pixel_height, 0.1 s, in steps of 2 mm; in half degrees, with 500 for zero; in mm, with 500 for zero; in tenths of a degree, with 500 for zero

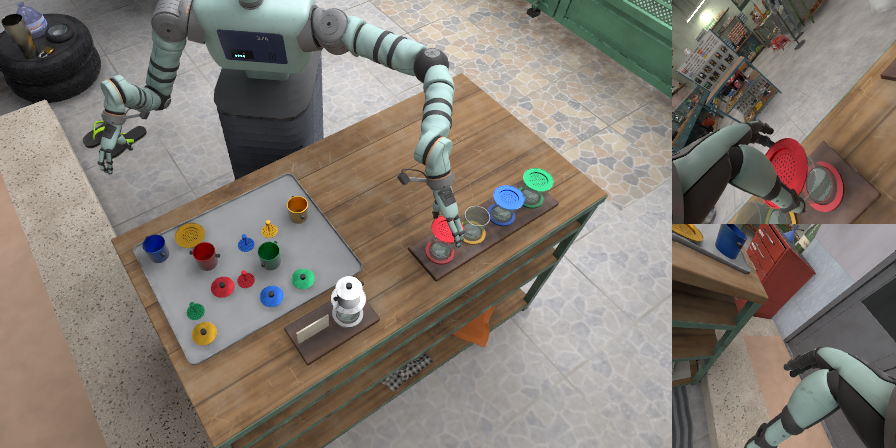R -633 1167 1038, 0 100 0, -44 0 -90, 81, tips 13 -10 103, 18 89 104, 3 90 105. L 262 1071 738, -2 100 3, -53 -4 85, 81, tips 4 -11 106, 18 -110 90, 3 -100 104. Base. Camera 1961, 0 82 57, 100 0 0

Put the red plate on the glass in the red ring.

R119158397500500500500 L439225444500500500487t500493501i500501501m500505502 B500500500
